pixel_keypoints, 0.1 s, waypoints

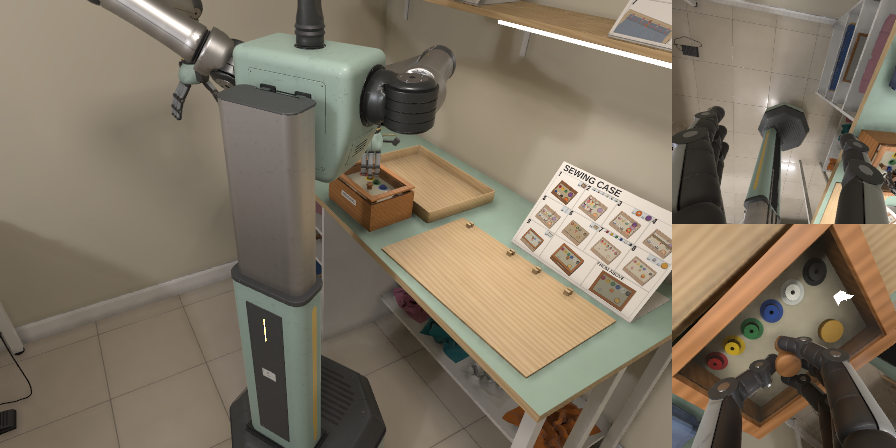R 120 -182 1648, -1 89 46, -7 46 -89, 13, tips 0 -13 144, 23 2 143, 0 18 147, -23 2 144. L -438 -370 1505, -1 83 56, 83 -30 46, 126, tips 0 76 145, 23 -74 147, 0 -74 147, -23 -74 147. Base. Camera 917, 2 -83 -56

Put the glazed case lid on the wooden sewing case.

R534373501533421498533424504t500509496i500500500m500482493r500500500 L358270499385320499341333500 B500499500
